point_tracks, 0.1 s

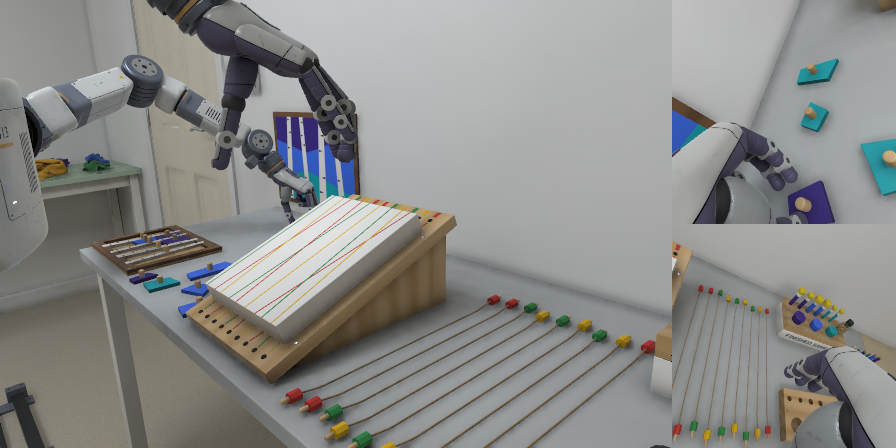R -52 -70 511, 5 96 27, 97 -11 22, 96, tips 15 -12 123, 21 106 124, 4 106 125, -13 107 122, -28 104 102. L -94 -11 1377, 6 96 27, -98 0 20, 26, tips 15 -26 125, 24 -67 125, 7 -68 125, -10 -40 66, -21 -39 59. Base. Camera 397, -5 -96 -27
0: (270.7, 20.2, 0.479)
1: (220.7, 156.4, 0.498)
2: (338.8, 146.5, 0.523)
3: (0.015, -0.012, 0.123)
4: (0.021, 0.106, 0.124)
5: (0.004, 0.106, 0.125)
6: (-0.013, 0.107, 0.122)
7: (-0.028, 0.104, 0.102)
10: (295.6, 173.7, 1.345)
11: (290.8, 218.8, 1.382)
12: (307.7, 218.7, 1.373)
13: (0.015, -0.026, 0.125)
14: (0.024, -0.067, 0.125)
15: (0.007, -0.068, 0.125)
16: (-0.010, -0.040, 0.066)
17: (-0.021, -0.039, 0.059)
base: (0.000, 0.000, 0.000)

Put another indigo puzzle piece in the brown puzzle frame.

0: (270.9, 20.3, 0.479)
1: (220.8, 156.4, 0.499)
2: (338.9, 146.6, 0.524)
10: (295.9, 177.7, 1.348)
11: (293.1, 222.6, 1.384)
12: (306.0, 222.5, 1.377)
13: (0.015, -0.033, 0.125)
14: (0.024, -0.062, 0.125)
15: (0.007, -0.062, 0.125)
17: (-0.021, -0.039, 0.060)
